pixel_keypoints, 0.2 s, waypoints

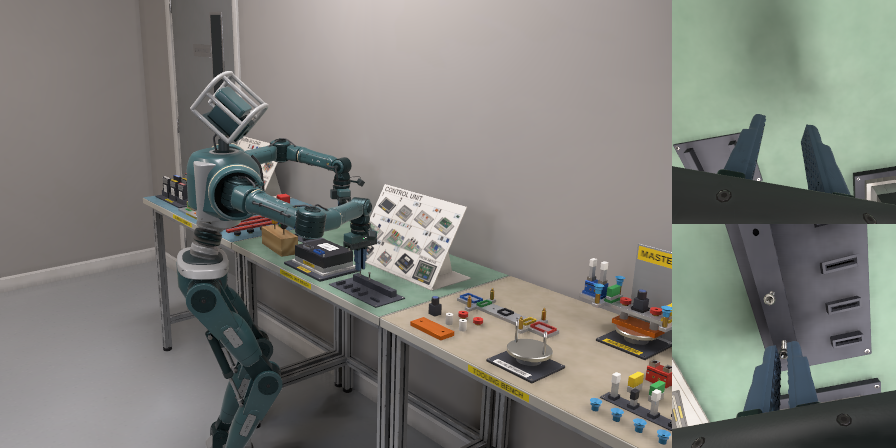R 83 143 2418, 1 96 28, -80 17 -57, 8. L 25 -29 2857, 1 96 27, 22 27 -94, 35. Base. Camera 880, 0 -96 -28

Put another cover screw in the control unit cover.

R523507499525556498521557500
